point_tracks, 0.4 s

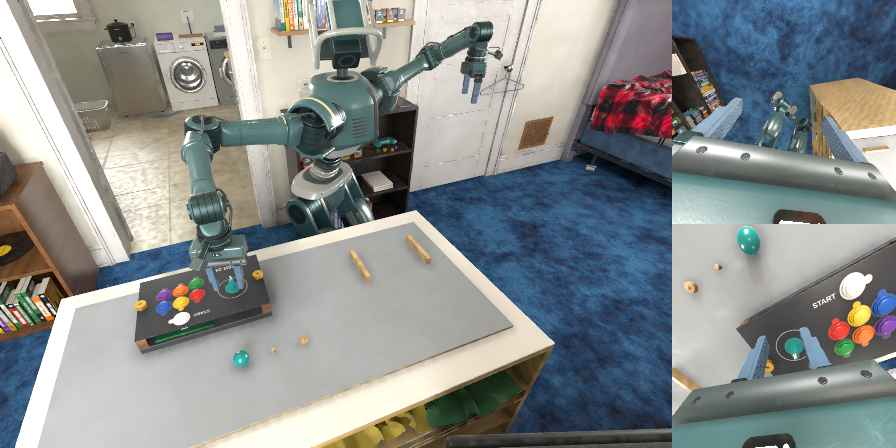R -247 137 829, 3 81 58, -99 8 -7, 44. L 495 -478 1336, 2 81 58, -2 58 -81, 110. Base. Camera 1573, -2 -81 -58
0: (216.1, 241.6, 0.759)
1: (241.7, 281.2, 0.831)
2: (213.3, 283.8, 0.827)
10: (475.0, 59.2, 1.266)
11: (473.6, 99.4, 1.283)
12: (463.7, 89.2, 1.389)
base: (0.000, 0.000, 0.000)

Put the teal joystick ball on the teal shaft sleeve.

0: (221.6, 288.4, 0.699)
1: (246.0, 319.7, 0.787)
2: (219.7, 337.5, 0.750)
10: (475.1, 59.2, 1.265)
11: (473.7, 99.5, 1.282)
12: (463.8, 89.2, 1.388)
